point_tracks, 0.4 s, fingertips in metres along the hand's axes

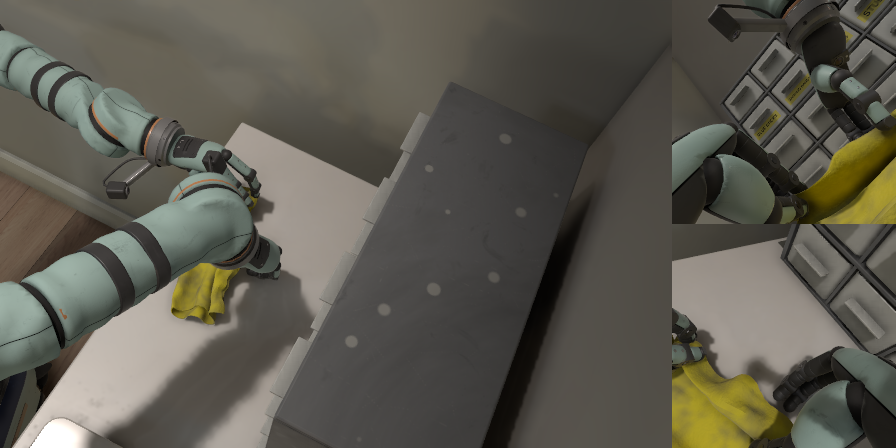R -126 44 933, -47 16 87, 85 34 40, 36, tips 13 15 105, 18 63 105, 3 63 105. L -116 -36 963, 67 60 45, -66 19 73, 0, tips 12 -30 105, 19 -39 105, 4 -41 105. Camera 874, 14 -48 -86
0: (274.6, 244.2, 0.829)
1: (216.9, 250.1, 0.922)
2: (256.4, 264.2, 0.944)
3 thumb: (0.013, 0.015, 0.105)
4 index: (0.018, 0.063, 0.105)
5 middle: (0.003, 0.063, 0.105)
10: (178.2, 136.3, 0.910)
11: (243.1, 197.1, 0.971)
12: (251.7, 193.8, 0.956)
13 thumb: (0.012, -0.030, 0.105)
14 index: (0.019, -0.039, 0.105)
15 middle: (0.004, -0.041, 0.105)

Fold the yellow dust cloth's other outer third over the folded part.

0: (259.7, 234.3, 0.817)
1: (197.6, 238.1, 0.905)
2: (237.3, 253.9, 0.931)
3 thumb: (0.013, 0.015, 0.104)
10: (177.8, 136.2, 0.910)
11: (242.7, 197.0, 0.970)
12: (251.5, 193.6, 0.955)
13 thumb: (0.014, -0.045, 0.099)
14 index: (0.017, -0.030, 0.099)
15 middle: (0.004, -0.035, 0.102)
